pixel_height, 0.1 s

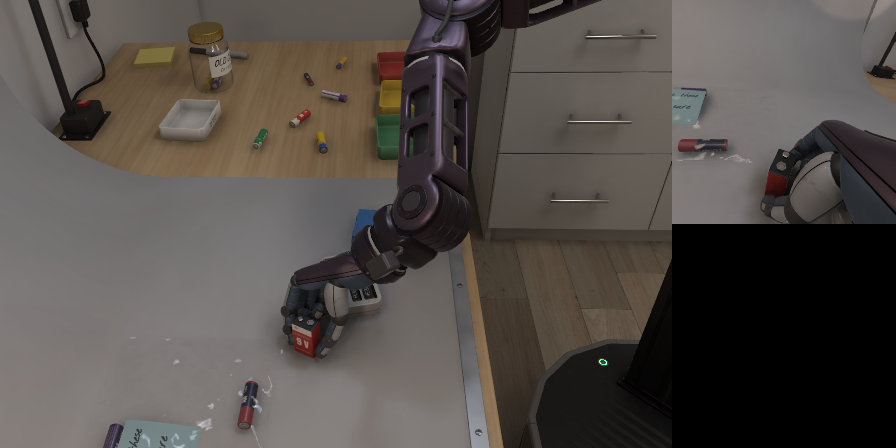R -52 535 468, -26 86 -43, -85 0 52, 14, tips 13 20 104, 13 55 105, 6 37 60, -8 34 54, -18 33 48. Camera 547, -2 62 78, 100 4 0

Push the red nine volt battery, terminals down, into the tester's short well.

R306340013500500500486t500503500i500498499m500500499r500500500l501500499
